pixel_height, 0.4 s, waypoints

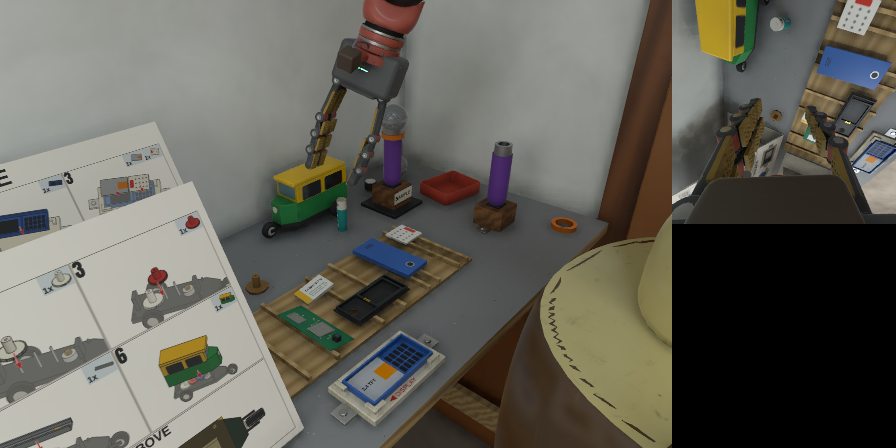R -10 314 743, -35 94 -3, 84 30 -45, 55. Camera 492, -2 49 87, 100 3 0

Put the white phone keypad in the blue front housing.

R409136197497535459500
